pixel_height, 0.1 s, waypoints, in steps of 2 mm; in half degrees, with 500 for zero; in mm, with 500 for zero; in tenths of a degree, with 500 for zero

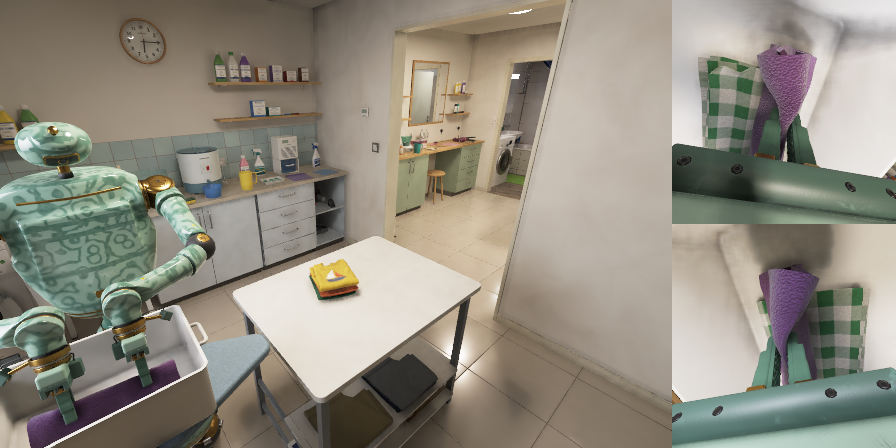R -606 659 467, 23 93 -30, -57 38 73, 10. L -488 659 558, 23 92 -31, 58 -39 -72, 9. Base. Camera 1637, -1 40 92, 100 2 0

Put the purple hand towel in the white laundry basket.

R072413480500500500496 L146379480502500501496 B500500500
